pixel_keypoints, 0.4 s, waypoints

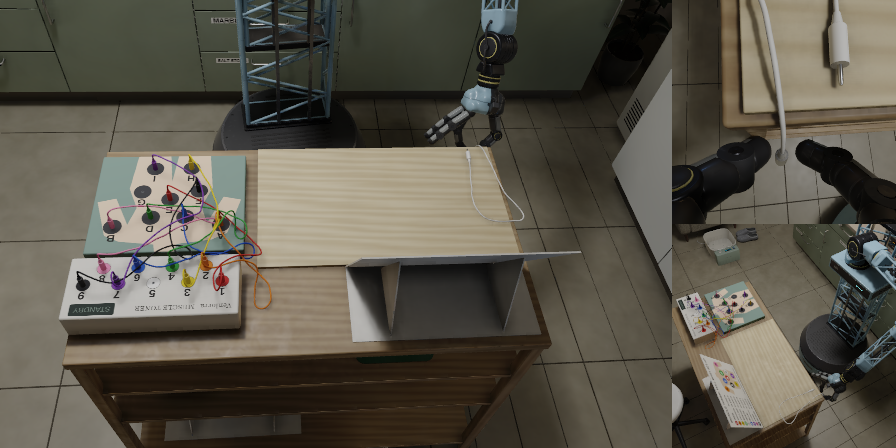R 388 -217 1706, -15 91 40, -99 -12 -9, 19, tips 0 -23 175, 30 125 157, 0 20 178, -30 125 156. Base. Camera 1970, 6 -60 -80

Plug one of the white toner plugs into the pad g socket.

R644323500640386500630384500t500504500i500500500m500496500r500500500 B500500500
